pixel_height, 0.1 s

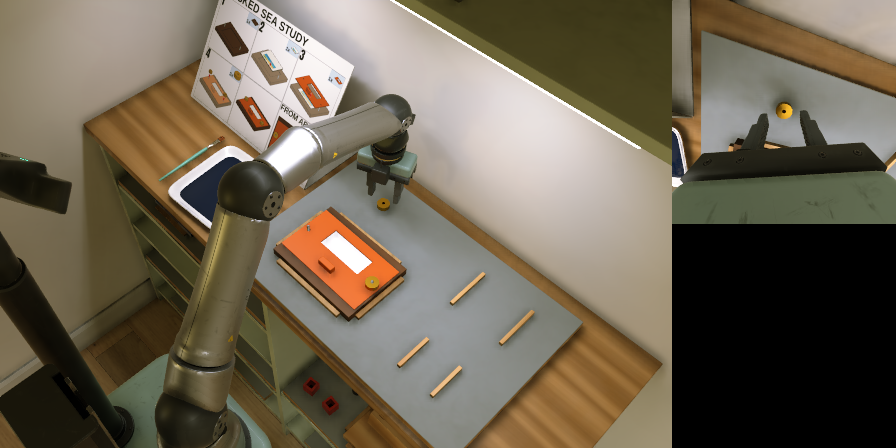R 101 1135 955, 0 100 0, 92 0 -40, 45. Base. Camera 1203, 0 79 61, 100 0 0

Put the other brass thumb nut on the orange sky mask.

R383198049500500500500 B500500500
